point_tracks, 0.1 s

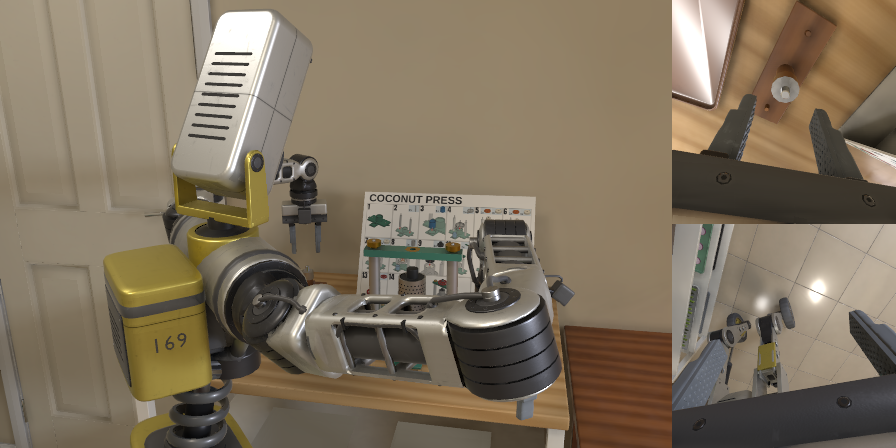R 222 224 948, 3 95 30, 37 27 -89, 110. L -76 60 1754, 3 95 30, 100 -4 5, 49. Base. Camera 720, -3 -95 -30
0: (500.2, 305.9, 0.911)
1: (470.9, 364.8, 1.005)
2: (526.2, 410.3, 0.890)
10: (303.0, 201.3, 1.718)
11: (318.6, 246.2, 1.756)
12: (291.4, 247.4, 1.752)
base: (0.000, 0.000, 0.000)

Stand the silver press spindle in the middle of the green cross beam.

0: (500.2, 306.1, 0.911)
1: (470.9, 365.0, 1.005)
2: (526.2, 410.4, 0.890)
10: (303.4, 209.2, 1.724)
11: (319.0, 253.7, 1.762)
12: (291.9, 255.0, 1.759)
